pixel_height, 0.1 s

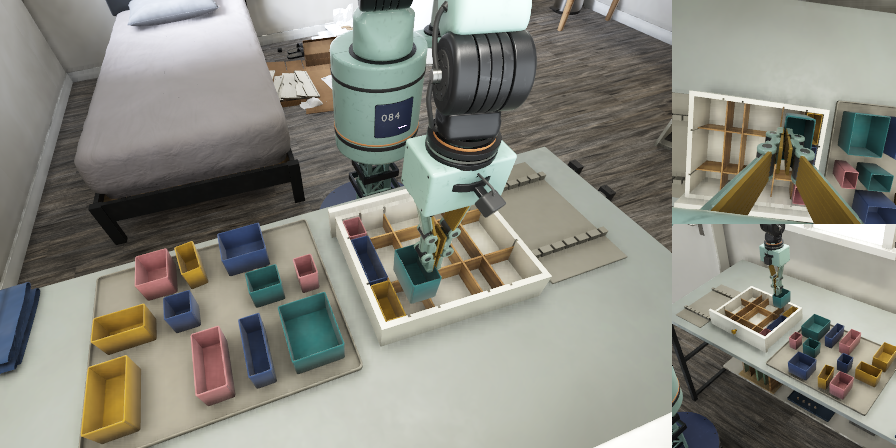R 139 545 400, -2 100 1, -96 -2 -29, 2. Camera 713, -4 75 66, 100 5 0

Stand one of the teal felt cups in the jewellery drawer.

R431259164499500499498
